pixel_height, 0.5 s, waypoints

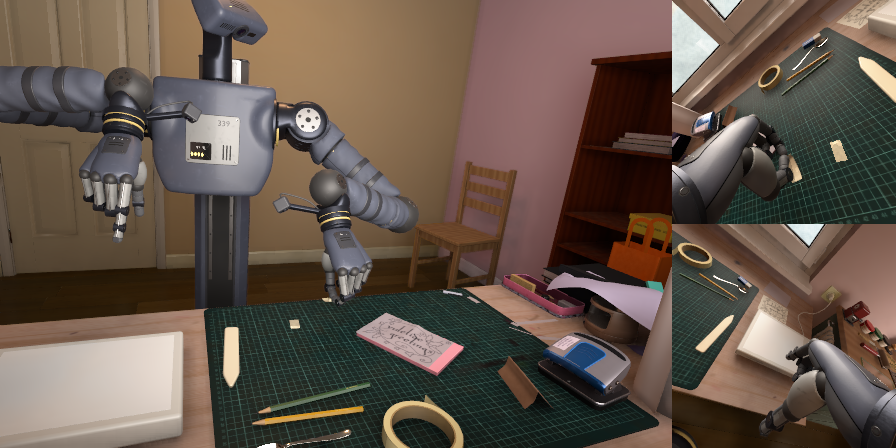R -315 197 616, -1 100 7, 18 7 -98, 70, tips 15 -12 123, 15 102 125, 6 43 75, -10 40 66, -21 39 59. L 30 340 674, -1 100 2, -46 -2 89, 0, tips 18 -39 106, 19 -51 108, 7 -45 62, -10 -43 56, -22 -41 51. Camera 384, 2 27 96, 100 -9 0

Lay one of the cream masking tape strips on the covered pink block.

R128221186500500500501t500500500i500503499m500501500r500500500l500500500 L340299053499500501500t502487492i503512491m500500500r500500500l500500500
